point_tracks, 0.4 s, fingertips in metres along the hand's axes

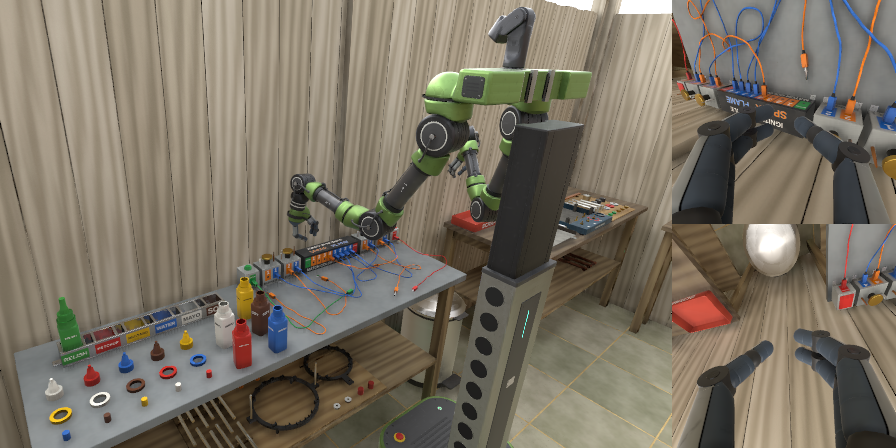R 570 -240 2024, -22 67 71, -89 16 -43, 23, tips 0 -21 146, 12 19 147, -12 19 147. L -111 44 1734, 29 70 66, -75 59 -29, 22, tips 0 20 146, 12 -19 147, -12 -19 147. Base. Camera 902, 5 -92 -38
0: (466.9, 152.2, 1.939)
1: (459.1, 171.7, 2.033)
2: (452.2, 172.7, 2.015)
3 thumb: (0.000, -0.021, 0.146)
4 index: (0.012, 0.019, 0.147)
5 middle: (-0.012, 0.019, 0.147)
10: (297.2, 212.8, 1.655)
11: (303.7, 237.0, 1.728)
12: (311.7, 230.8, 1.740)
13 thumb: (0.000, 0.020, 0.146)
14 index: (0.012, -0.019, 0.147)
15 middle: (-0.012, -0.019, 0.147)
base: (0.000, 0.000, 0.000)

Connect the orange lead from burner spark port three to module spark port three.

0: (468.6, 152.9, 1.949)
1: (460.6, 172.3, 2.043)
2: (453.8, 173.3, 2.024)
4 index: (0.012, 0.020, 0.147)
10: (299.9, 211.2, 1.662)
11: (306.0, 235.5, 1.734)
12: (313.9, 229.5, 1.746)
13 thumb: (0.000, 0.021, 0.145)
15 middle: (-0.012, -0.018, 0.147)
base: (0.000, -0.003, -0.001)
